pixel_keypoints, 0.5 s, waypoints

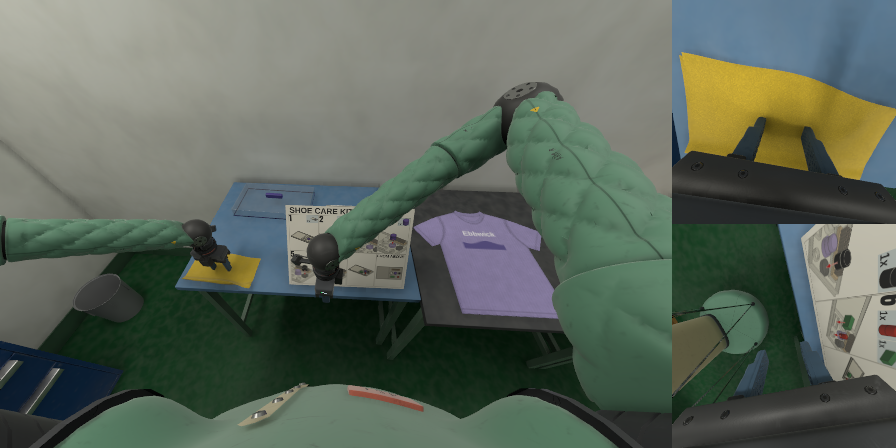R -27 204 687, -1 66 75, 9 -74 66, 45. L -443 166 865, 0 66 75, 99 8 -6, 50. Base. Head 0 48. Camera 774, 0 -66 -75

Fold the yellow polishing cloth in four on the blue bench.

R489568500 L372537502393565502378562501
